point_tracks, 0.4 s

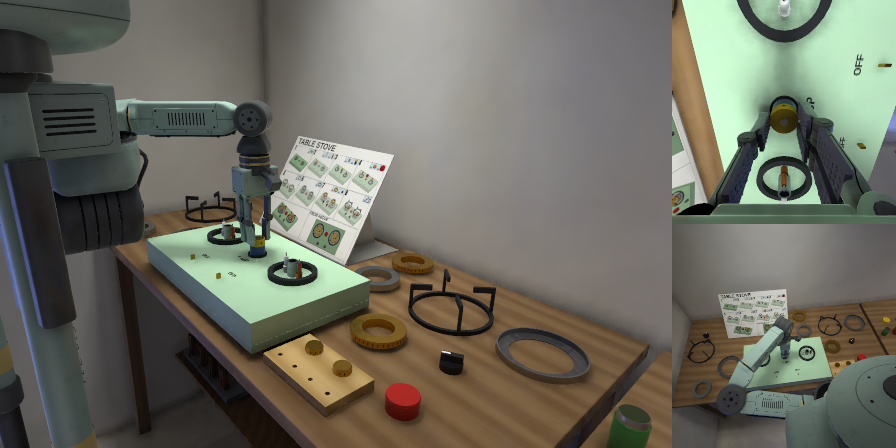R -172 20 978, -2 95 31, -76 18 -62, 31. Base. Camera 445, 3 -95 -31
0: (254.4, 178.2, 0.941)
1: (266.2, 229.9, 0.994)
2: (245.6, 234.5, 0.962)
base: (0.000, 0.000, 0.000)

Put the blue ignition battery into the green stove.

0: (254.5, 188.1, 0.948)
1: (260.2, 240.3, 0.991)
2: (252.3, 242.2, 0.979)
